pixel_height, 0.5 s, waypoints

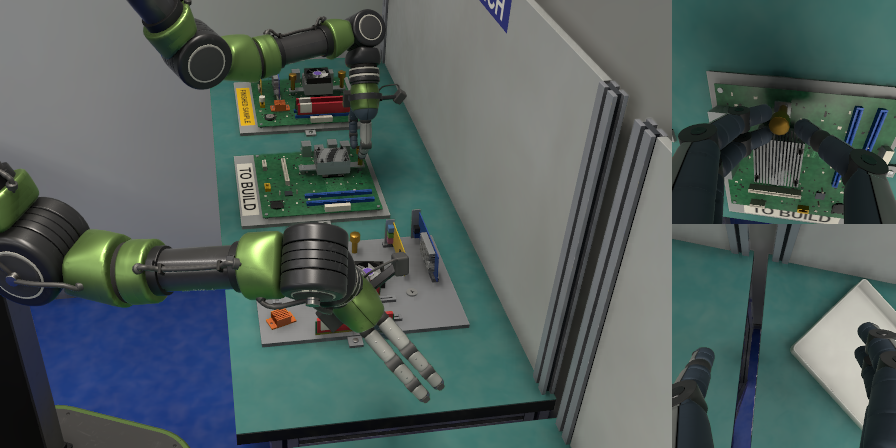R 105 753 764, 61 79 -4, 28 -26 -93, 126, tips 0 -75 146, 12 74 147, -12 74 147. L 69 854 1468, -1 100 9, 13 9 -99, 20, tips 0 18 145, 12 -19 146, -12 -18 146. Base. Camera 920, 1 58 81, 100 -2 0

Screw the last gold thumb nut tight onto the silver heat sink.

R404355167 L359185092500478500505t500503500i500499500m500497500 B500500500
